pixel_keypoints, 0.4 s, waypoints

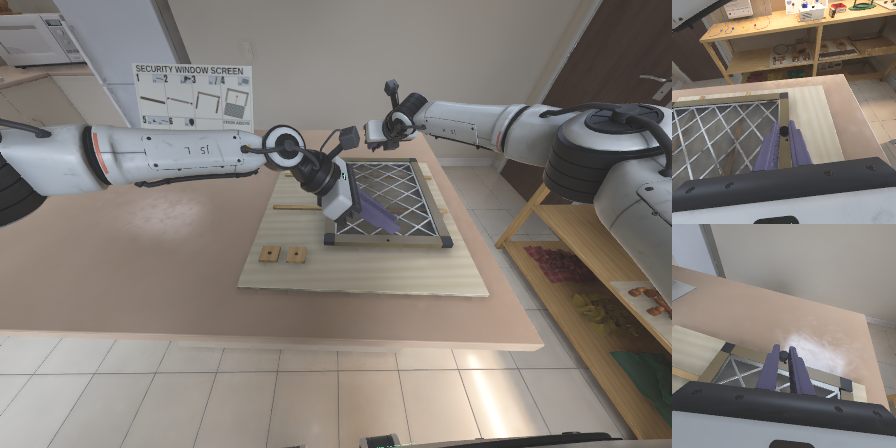R 122 -255 719, -13 -11 99, 99 -11 12, 16. L 114 -2 467, 76 43 49, 6 70 -71, 16. Base. Head -5 45. Camera 1315, 0 -71 -71

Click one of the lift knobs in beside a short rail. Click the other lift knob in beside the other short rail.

R550368524534384522540383519 L512460517555505526553495500 B500500500 E501500
